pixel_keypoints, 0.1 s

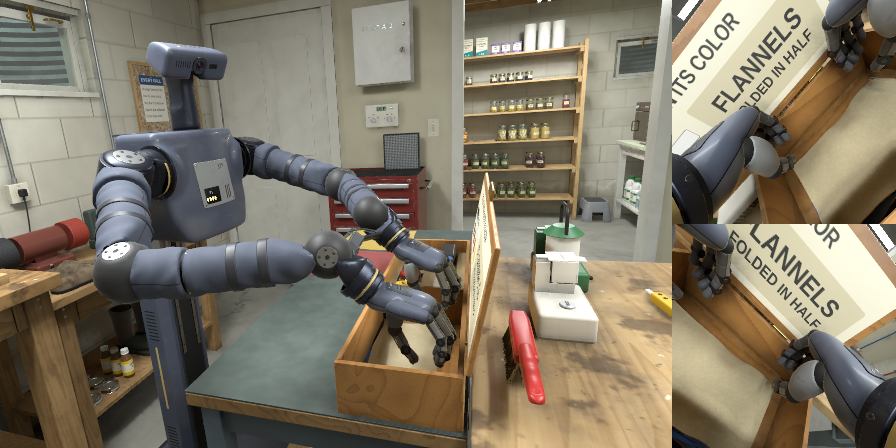R 140 204 661, 26 95 18, 96 -23 -18, 22, tips 15 28 124, 21 65 125, 4 65 125, -13 66 122, -28 68 109. L 195 157 826, 26 95 17, -79 10 61, 22, tips 15 -29 124, 21 -66 125, 4 -66 125, -13 -66 121, -27 -68 109. Base. Camera 432, -7 -97 -25

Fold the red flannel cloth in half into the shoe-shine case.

R571575494576683494599678495t500500500i500500500m500500500r500501500l500500500 L585522496t500500500i500500500m500500500r500500500l500500500 B500500500
